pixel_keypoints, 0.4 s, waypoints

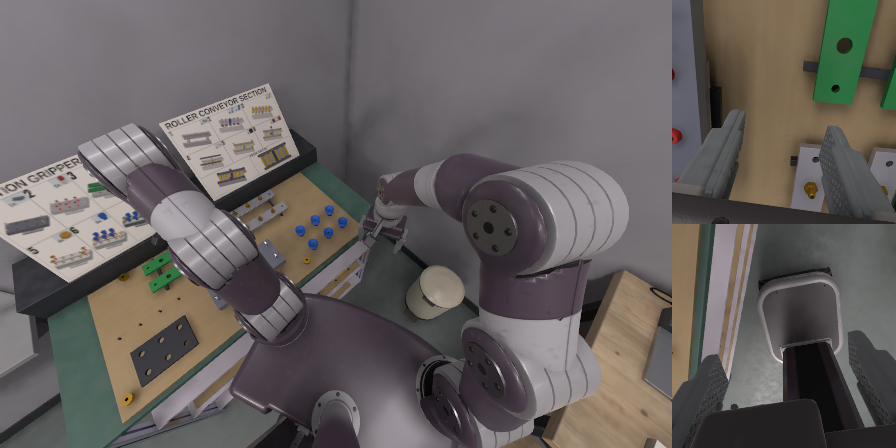R 124 51 650, 0 56 83, 92 32 -21, 94. L -414 63 743, 1 56 83, -60 -66 45, 57. Base. Camera 1631, 0 -55 -83

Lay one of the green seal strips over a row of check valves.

R549489500 L323527539342542532350565536 B500500500
